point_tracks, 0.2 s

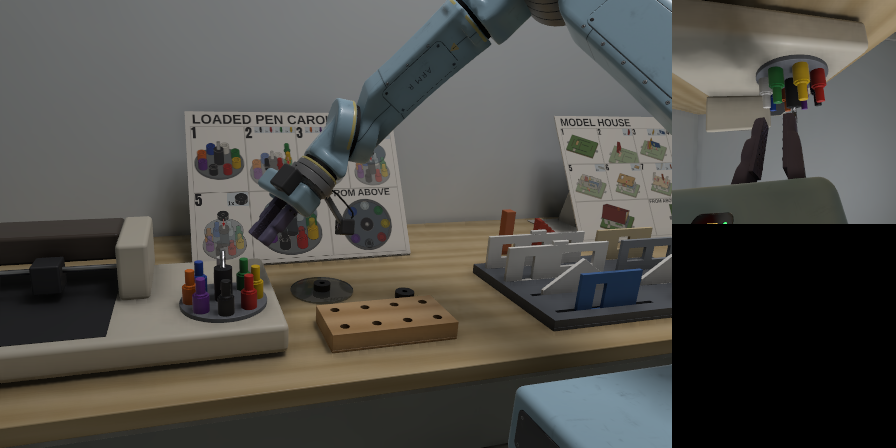R -97 16 735, -61 78 -14, 58 32 -75, 18. Camera 358, 4 -96 -29
0: (318.6, 168.7, 0.752)
1: (258.7, 229.6, 0.749)
2: (272.0, 238.9, 0.721)

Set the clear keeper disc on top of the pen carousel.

0: (321.7, 155.6, 0.752)
1: (266.9, 221.0, 0.767)
2: (296.3, 238.2, 0.734)
